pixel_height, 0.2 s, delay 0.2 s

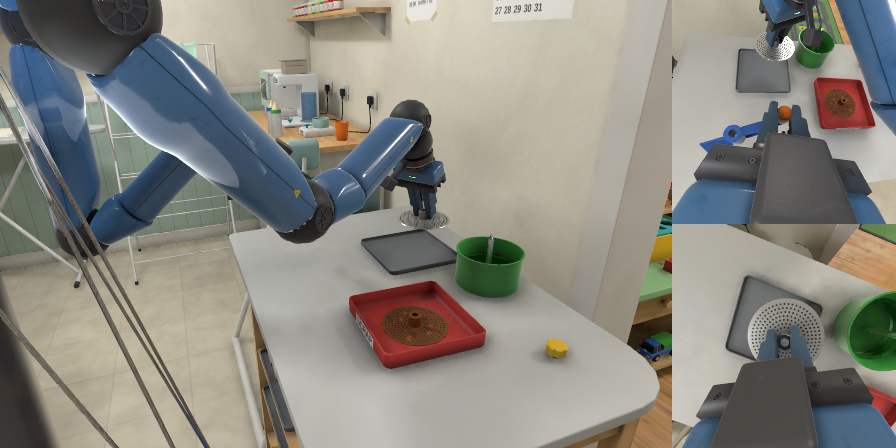R 187 360 928, 22 93 28, 78 0 -63, 21. L -51 281 851, 80 59 12, 15 0 -99, 19. Base. Camera 476, -1 39 92, 100 2 0

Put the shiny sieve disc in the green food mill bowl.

R458201156500517500479 L313188196500500500481 B500500500
